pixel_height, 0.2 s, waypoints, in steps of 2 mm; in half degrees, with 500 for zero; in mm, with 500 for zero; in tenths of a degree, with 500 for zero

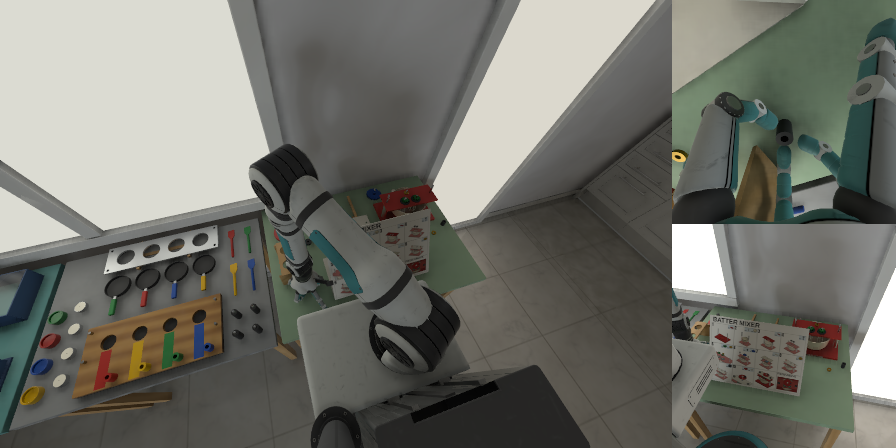R -115 979 338, 0 100 0, -91 0 -42, 34, tips 0 -25 133, 112 -36 130, 15 20 133, -14 20 132, -112 -37 129. Base. Camera 1794, 0 83 56, 100 0 0

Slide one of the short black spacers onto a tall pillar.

R306289406500500500501t500500500i502500498m500501500r500500500l500500500 B500500500
